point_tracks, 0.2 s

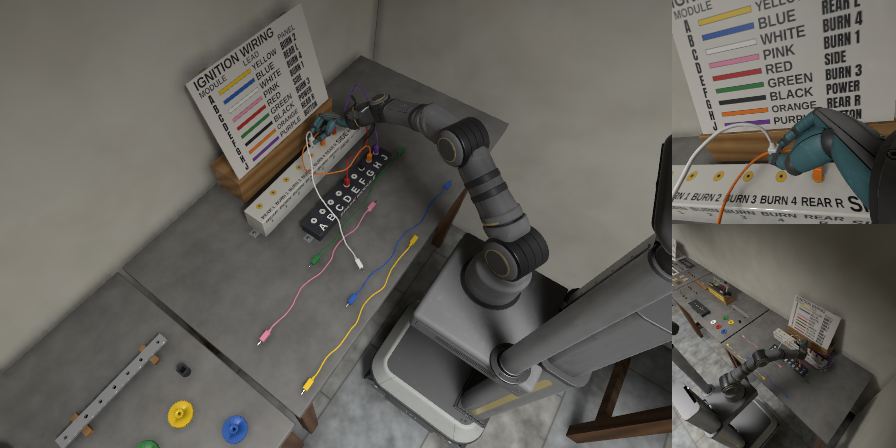R -66 -248 1175, -64 74 21, -63 -66 41, 2, tips 13 28 104, 13 48 105, 6 37 53. Base. Camera 1873, 1 -52 -85
0: (338.8, 104.6, 1.149)
1: (314.5, 139.8, 1.171)
2: (310.1, 135.5, 1.180)
3: (0.013, 0.028, 0.104)
4: (0.013, 0.048, 0.105)
5: (0.006, 0.037, 0.053)
base: (0.000, 0.000, 0.000)

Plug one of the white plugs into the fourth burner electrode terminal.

0: (337.7, 110.5, 1.164)
1: (313.6, 144.9, 1.186)
2: (309.5, 140.9, 1.194)
3: (0.016, 0.051, 0.094)
4: (0.018, 0.026, 0.094)
